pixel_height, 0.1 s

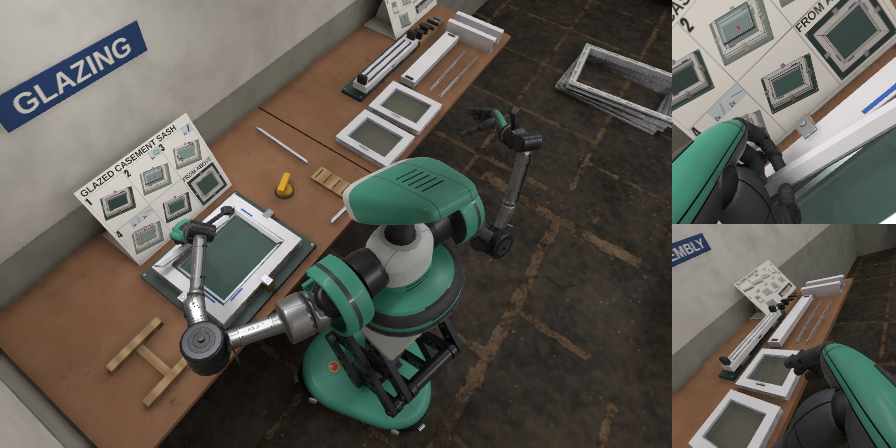R 479 960 1029, -77 52 37, 43 0 90, 96, tips 15 -12 123, 21 106 124, 4 106 125, -13 107 122, -28 104 102. L -379 1170 676, -2 100 -1, 75 1 -66, 4, tips 18 -33 106, 19 -60 107, 6 -45 63, -10 -43 56, -22 -42 51. Base. Camera 1263, 4 84 54, 100 -5 0

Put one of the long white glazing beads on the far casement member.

R468121303 L201240085500490499496t501492496i501508496m500501500r500500500l501501500 B500500500
